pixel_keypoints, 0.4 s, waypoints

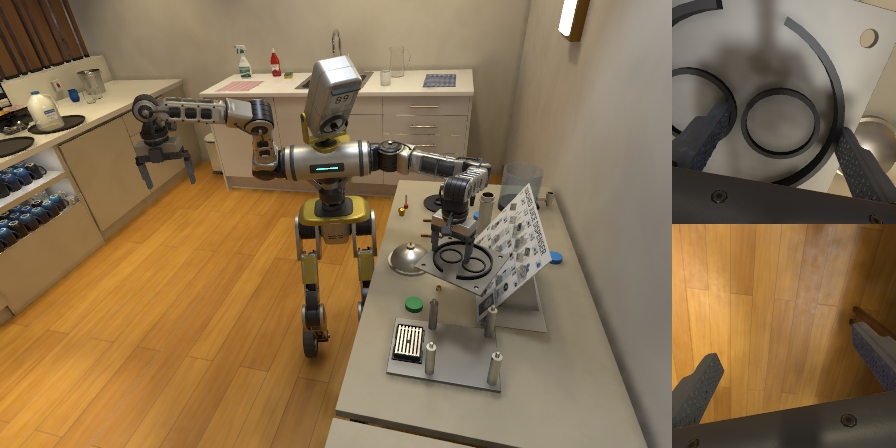R -467 -120 1120, 8 83 55, 99 -12 4, 110. L 328 83 1134, 8 83 56, -75 -32 58, 88. Base. Camera 941, -8 -83 -55

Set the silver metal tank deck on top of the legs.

R322376500 L621510461608549469629579453 B500500500
